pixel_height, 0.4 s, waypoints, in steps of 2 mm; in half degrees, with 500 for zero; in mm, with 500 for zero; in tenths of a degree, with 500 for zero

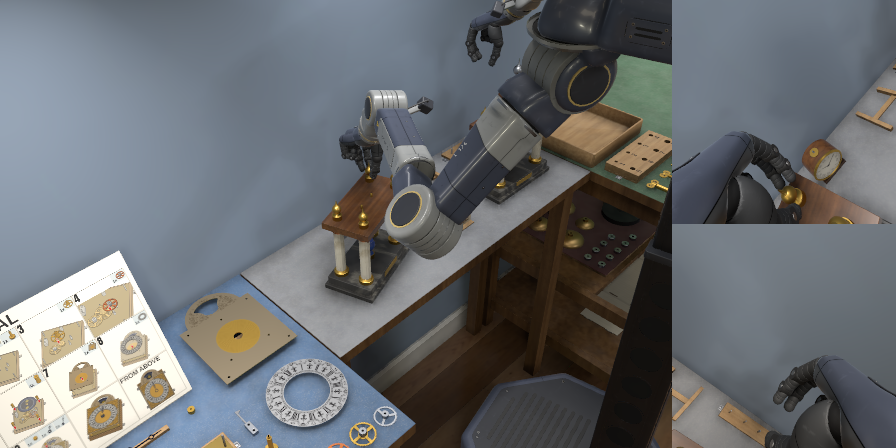R 300 755 1506, 0 100 1, -68 0 73, 28, tips 15 25 125, 24 68 125, 6 68 125, -10 40 66, -21 39 59. L 15 852 1217, 1 100 0, 43 -1 -90, 21, tips 14 -29 124, 24 -65 125, 7 -65 125, -10 -39 63, -22 -40 58. Base. Camera 1889, -4 63 77, 100 7 0

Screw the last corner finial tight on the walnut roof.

R483057567500500500500t500500500i500500500m500500500r500500500l500500500 L368168518500410501500t500499500i500500500m500500500r500500502l500500500 B500500500
